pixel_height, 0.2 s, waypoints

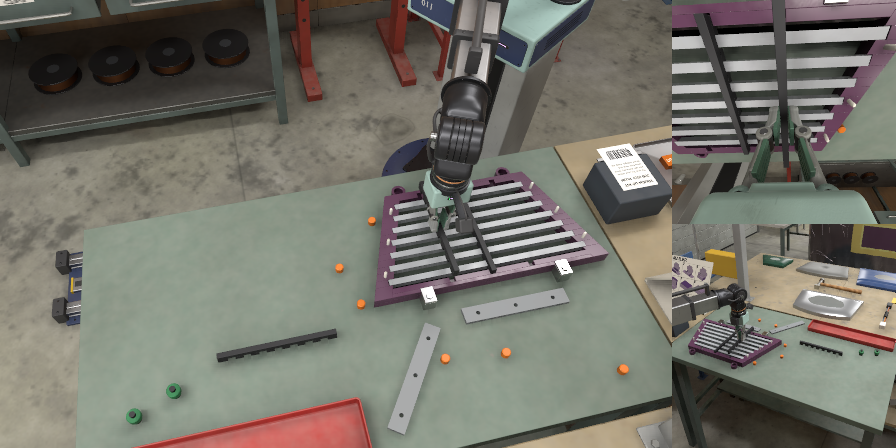R 193 893 622, 0 100 0, -98 0 -22, 9. Base. Camera 965, -1 82 57, 100 1 0

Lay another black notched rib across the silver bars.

R437223062500500500491 B500500500
